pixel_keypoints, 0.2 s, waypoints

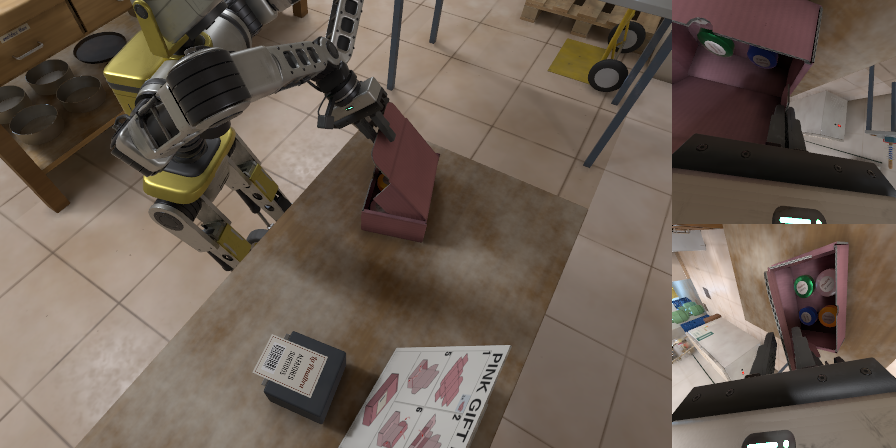R 99 -180 883, 62 57 53, -73 20 65, 23. L 150 -214 1011, 76 51 39, 25 -79 56, 2. Base. Camera 846, -2 -57 -82

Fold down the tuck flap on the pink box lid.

R511308501551367510543373493 L525317500562361498561367502 B500500500
